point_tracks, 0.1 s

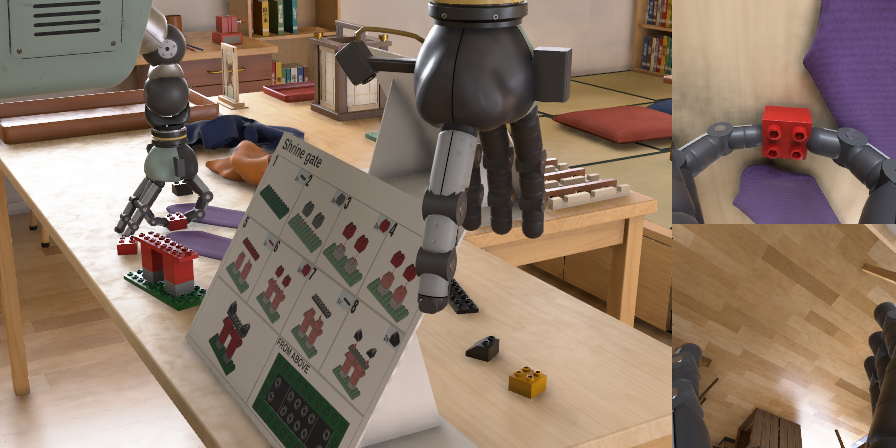R 89 14 641, 2 95 32, 42 -30 86, 126, tips 0 -75 145, 23 74 147, 0 74 147, -23 74 147. L -281 2 1705, 1 95 32, 89 -16 43, 26, tips 0 24 128, 23 -93 137, 0 -20 130, -23 -93 137. Base. Camera 1336, -1 -95 -32
0: (475.3, 62.4, 0.603)
1: (433.6, 283.6, 0.579)
2: (500.7, 212.0, 0.704)
3: (0.000, -0.075, 0.145)
4: (0.023, 0.074, 0.147)
5: (0.000, 0.074, 0.147)
6: (-0.023, 0.074, 0.147)
10: (169.9, 157.5, 1.666)
11: (187.0, 221.8, 1.714)
12: (162.0, 226.0, 1.695)
13: (0.000, 0.024, 0.128)
14: (0.023, -0.093, 0.137)
15: (0.000, -0.020, 0.130)
16: (-0.023, -0.093, 0.137)
base: (0.000, 0.000, 0.000)

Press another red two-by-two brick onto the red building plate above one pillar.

0: (475.6, 62.4, 0.603)
1: (433.8, 283.5, 0.579)
2: (500.8, 211.9, 0.704)
10: (170.0, 157.6, 1.667)
11: (183.5, 222.5, 1.712)
12: (166.4, 225.4, 1.698)
13: (0.000, 0.012, 0.123)
14: (0.023, -0.086, 0.141)
15: (0.000, -0.002, 0.120)
16: (-0.023, -0.088, 0.141)
